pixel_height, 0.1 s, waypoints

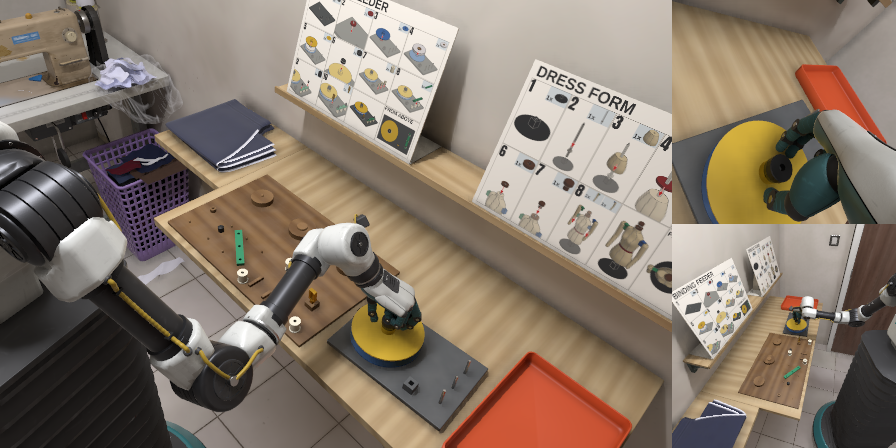R 171 842 680, 0 100 -1, 99 0 -16, 43, tips 15 18 124, 23 76 126, 7 76 126, -10 40 64, -22 39 58. Base. Camera 919, 5 66 75, 100 -8 0

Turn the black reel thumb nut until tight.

R388319078501395501501t500500500i500499500m500500500r500500502l500500501 B500500500
